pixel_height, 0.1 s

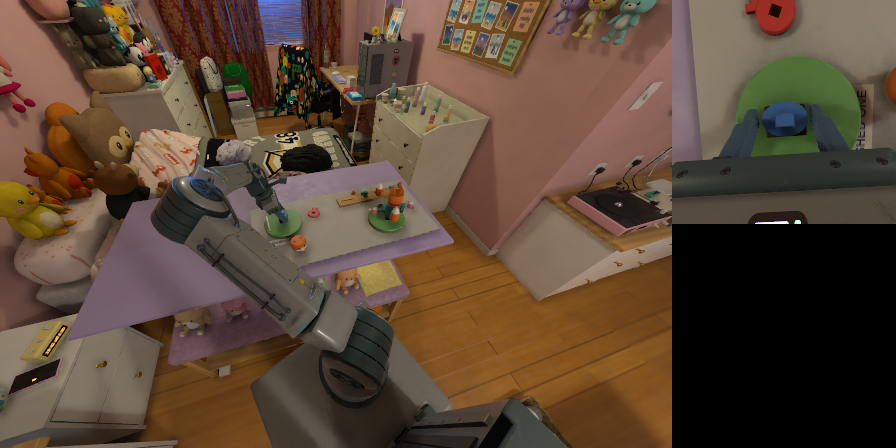R -210 622 630, 34 93 13, 36 0 -93, 55. Camera 680, 0 73 68, 100 0 0

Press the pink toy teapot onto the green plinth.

R281208089502495506500
